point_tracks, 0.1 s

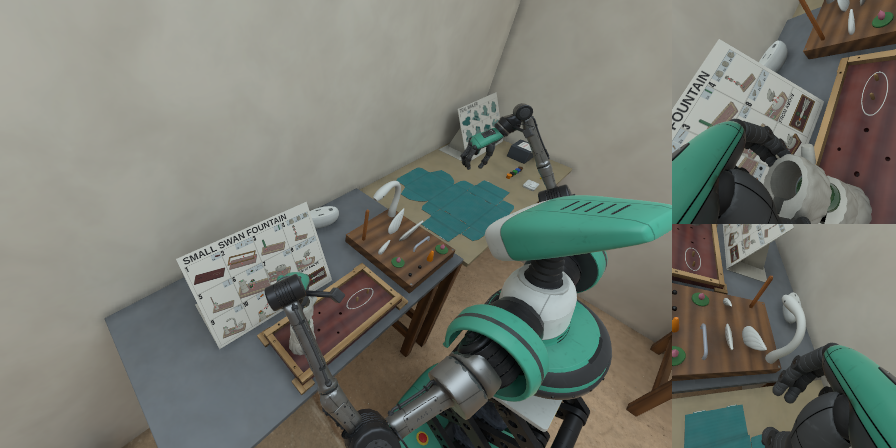R 506 -215 1180, -3 74 67, -100 1 -6, 31, tips 15 23 125, 23 69 125, 6 70 125, -10 40 66, -21 39 60. L -91 208 833, -6 74 67, -3 67 -74, 55, tips 15 -11 125, 24 -82 125, 6 -80 125, -10 -43 56, -21 -40 52. Base. Camera 889, 4 -74 -67
0: (484.9, 133.7, 1.100)
1: (480.4, 164.1, 1.182)
2: (466.7, 164.1, 1.179)
3: (0.015, 0.023, 0.125)
4: (0.023, 0.069, 0.125)
5: (0.006, 0.070, 0.125)
6: (-0.010, 0.040, 0.066)
7: (-0.021, 0.039, 0.060)
10: (298.9, 273.9, 0.752)
11: (297.9, 316.4, 0.805)
12: (301.1, 291.6, 0.860)
13: (0.015, -0.011, 0.125)
14: (0.024, -0.082, 0.125)
15: (0.006, -0.080, 0.125)
16: (-0.010, -0.043, 0.056)
17: (-0.021, -0.040, 0.052)
base: (0.000, 0.000, 0.000)

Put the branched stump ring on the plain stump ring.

0: (485.0, 133.7, 1.100)
1: (480.4, 164.1, 1.182)
2: (466.8, 164.1, 1.179)
10: (298.9, 277.0, 0.759)
11: (298.3, 316.4, 0.816)
12: (300.8, 296.5, 0.861)
13: (0.016, -0.024, 0.124)
14: (0.023, -0.076, 0.125)
15: (0.006, -0.073, 0.124)
17: (-0.021, -0.041, 0.052)
